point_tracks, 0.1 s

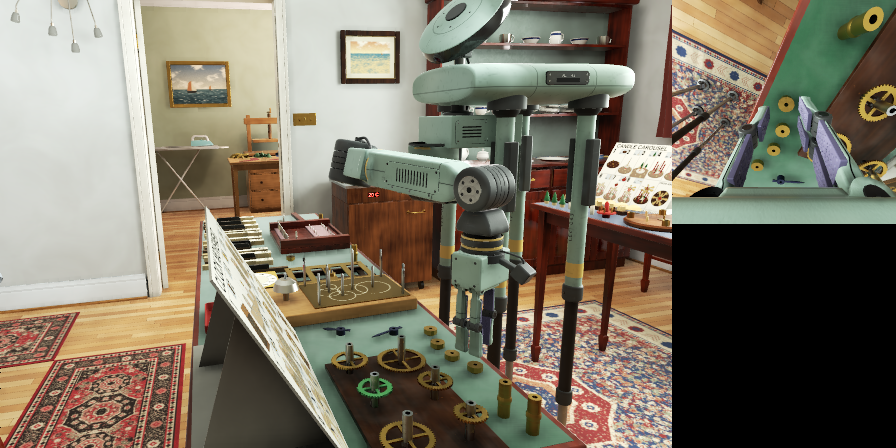R 230 185 792, 2 98 21, -75 16 -64, 37. Base. Camera 415, -2 -98 -22
0: (479.7, 265.8, 0.767)
1: (486.5, 331.4, 0.810)
2: (466.6, 342.1, 0.774)
base: (0.000, 0.000, 0.000)

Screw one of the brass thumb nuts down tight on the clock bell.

0: (477.1, 281.6, 0.771)
1: (483.9, 346.0, 0.814)
2: (464.0, 357.2, 0.778)
